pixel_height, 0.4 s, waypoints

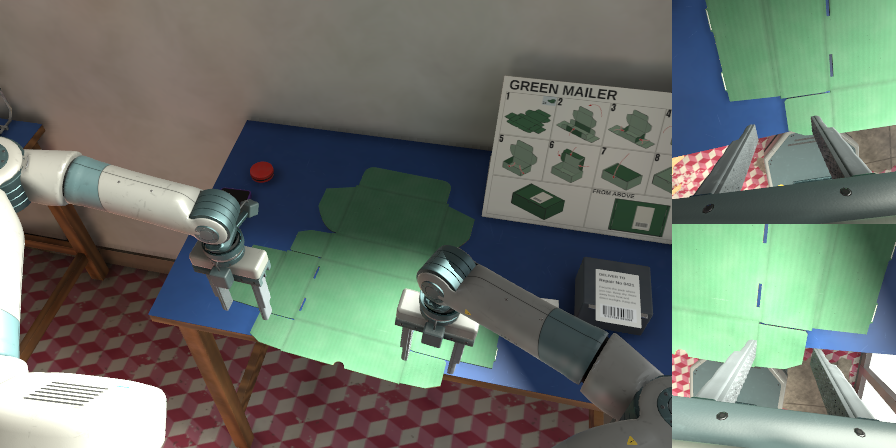R 103 1036 551, -5 100 1, 95 5 -32, 72. L -232 1020 662, 4 100 -2, 95 -4 -32, 71. Base. Camera 1080, -5 76 64, 100 6 0

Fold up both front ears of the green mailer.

R429367010501500500497 L268323012500500498500 B500500500
